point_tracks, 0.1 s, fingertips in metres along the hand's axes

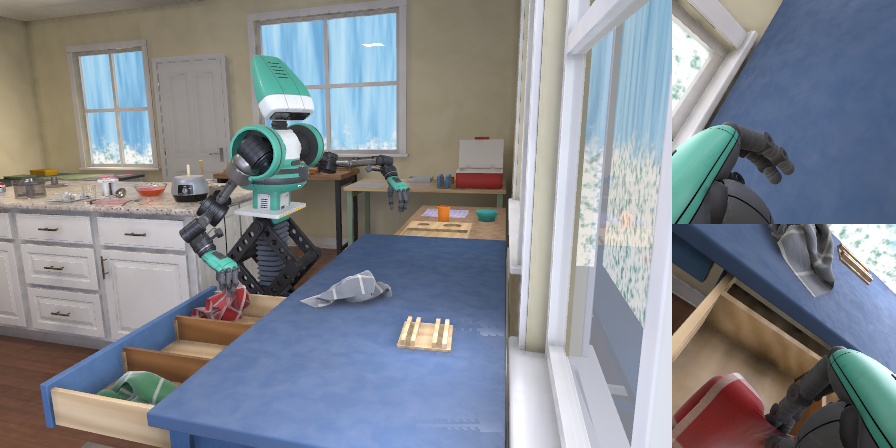R -328 210 1540, 8 98 16, 90 0 -43, 1, tips 12 30 125, 23 45 124, 8 48 126, -10 43 56, -22 42 51. L 263 -70 2159, 2 98 21, -52 -16 84, 48, tips 15 -15 124, 24 -78 125, 7 -78 126, -10 -40 66, -22 -39 60. Base. Camera 1329, -3 -98 -20
0: (224.6, 253.1, 1.522)
1: (226.2, 290.7, 1.545)
2: (231.7, 291.1, 1.536)
3 thumb: (0.012, 0.030, 0.125)
4 index: (0.023, 0.045, 0.124)
5 middle: (0.008, 0.048, 0.126)
6 ring: (-0.010, 0.043, 0.056)
7 little: (-0.022, 0.042, 0.051)
10: (395.7, 179.2, 2.134)
11: (390.8, 205.7, 2.188)
12: (400.6, 207.8, 2.131)
13 thumb: (0.015, -0.015, 0.124)
14 index: (0.024, -0.078, 0.125)
15 middle: (0.007, -0.078, 0.126)
16 ring: (-0.010, -0.040, 0.066)
17 little: (-0.022, -0.039, 0.060)
base: (0.000, 0.000, 0.000)

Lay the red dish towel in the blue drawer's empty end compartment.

0: (231.3, 262.0, 1.521)
1: (234.3, 299.9, 1.540)
2: (239.7, 300.0, 1.532)
3 thumb: (0.017, 0.055, 0.116)
4 index: (0.020, 0.037, 0.121)
5 middle: (0.005, 0.037, 0.120)
6 ring: (-0.011, 0.042, 0.056)
7 little: (-0.021, 0.041, 0.051)
10: (395.8, 179.2, 2.134)
11: (390.9, 205.7, 2.188)
12: (400.7, 207.9, 2.131)
13 thumb: (0.015, -0.014, 0.124)
14 index: (0.024, -0.079, 0.125)
15 middle: (0.006, -0.079, 0.126)
17 little: (-0.021, -0.039, 0.060)
